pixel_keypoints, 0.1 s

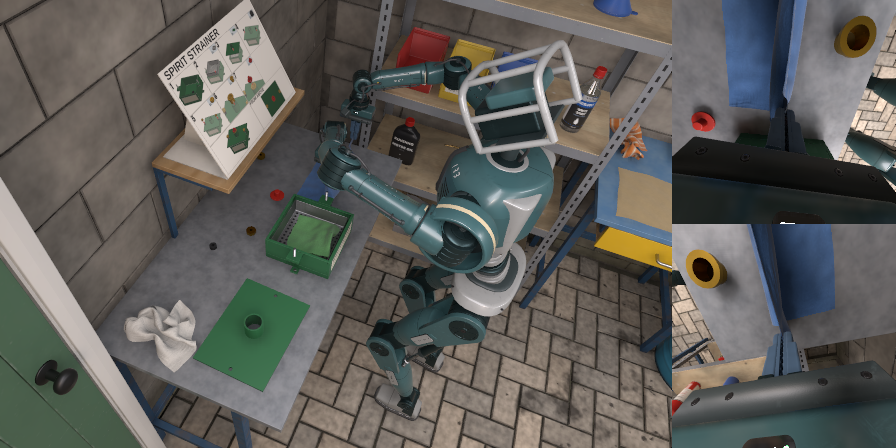R 65 -315 1734, -10 70 71, -93 -31 18, 2. L -12 -148 1592, -4 58 82, 88 41 -24, 2. Base. Camera 1228, 9 -64 -76

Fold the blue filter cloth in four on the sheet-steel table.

R519321502516366503513365501 L494392502494431503490429501
